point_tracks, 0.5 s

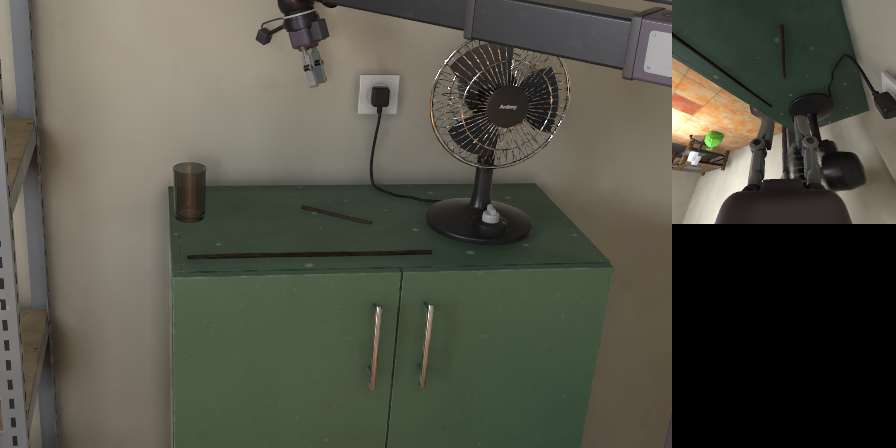R -36 -273 1875, 25 93 25, 43 -34 84, 22. Camera 760, 6 -92 -40
0: (299.2, 15.3, 1.844)
1: (311.0, 80.5, 1.857)
2: (321.0, 75.6, 1.892)

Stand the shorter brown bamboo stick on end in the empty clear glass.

0: (298.3, 46.3, 1.867)
1: (309.5, 110.7, 1.880)
2: (319.4, 105.2, 1.915)
